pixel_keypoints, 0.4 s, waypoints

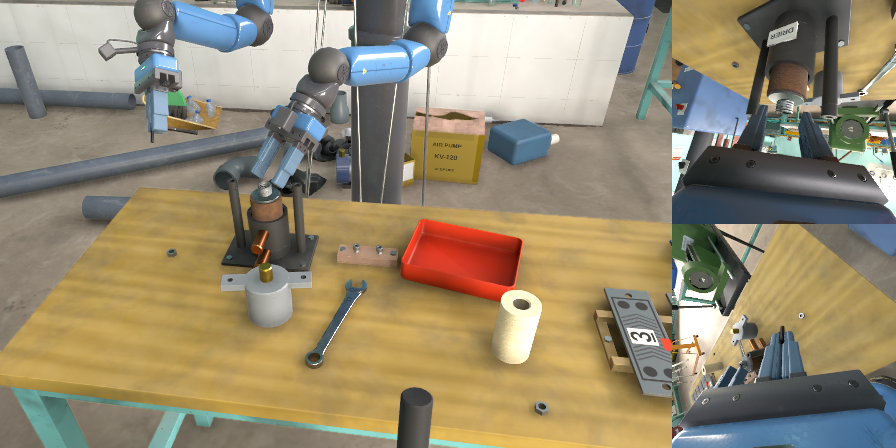R -336 -185 1023, 7 99 -11, -67 13 73, 5. L -120 -89 980, -48 88 -6, 75 37 -55, 45. Base. Camera 662, -2 -81 -58

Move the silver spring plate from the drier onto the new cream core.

R320262500324351502320354498 L460355499 B500500500
